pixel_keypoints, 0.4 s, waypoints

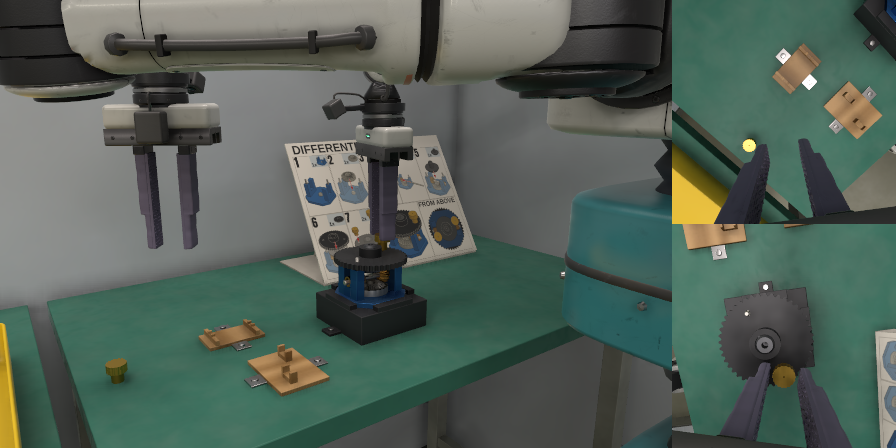R 75 9 862, 2 97 23, -29 -21 93, 32. L -207 18 673, 1 97 23, 100 1 -8, 34. Base. Camera 351, -1 -97 -23

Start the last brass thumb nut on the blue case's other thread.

R556370504562485504549476504 L310426501343566500295566501 B500500500
